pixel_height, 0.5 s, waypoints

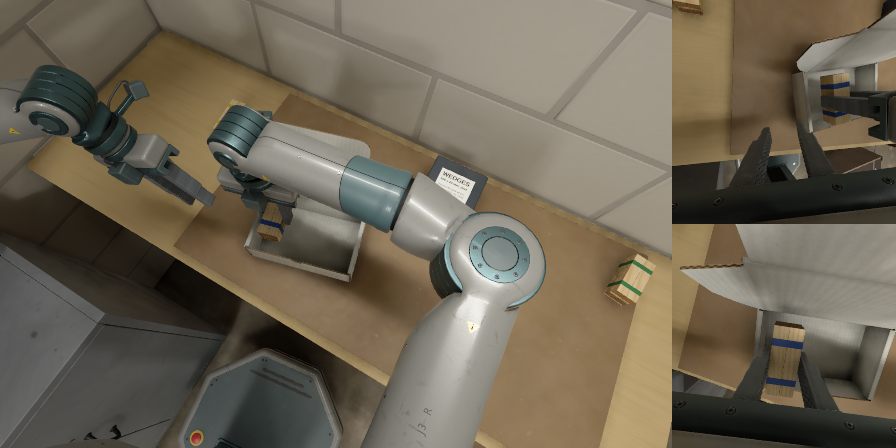R -131 647 271, 0 100 0, 96 0 -27, 40. L -275 600 286, 36 93 -10, 89 -37 -25, 40. Base. Camera 764, -1 93 36, 100 1 0

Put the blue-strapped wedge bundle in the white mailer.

R281226048500500500486 L198197164500500500500 B500500500
